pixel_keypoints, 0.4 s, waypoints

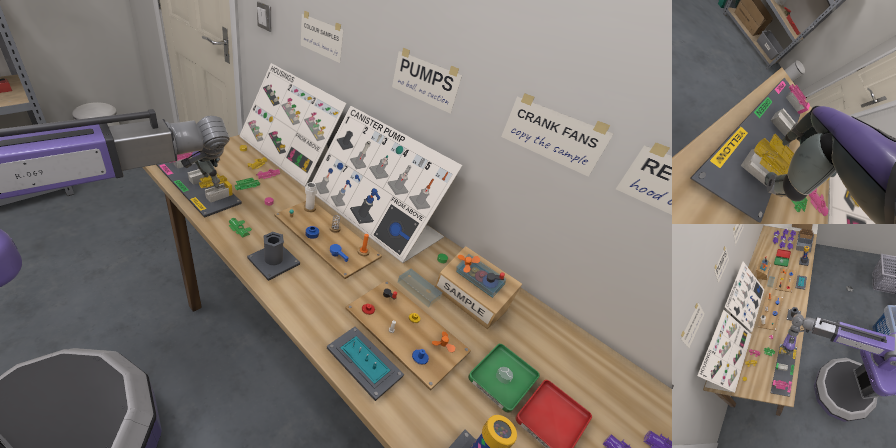R -374 -135 1168, 7 69 72, -66 -51 55, 24, tips 15 15 122, 15 74 123, 7 33 73, -8 29 67, -17 31 59. Base. Camera 745, 10 -77 -63

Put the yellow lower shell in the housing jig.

R360382502376434506372428499t500510499i501490499m500500500r500501498l500500501 B500500500
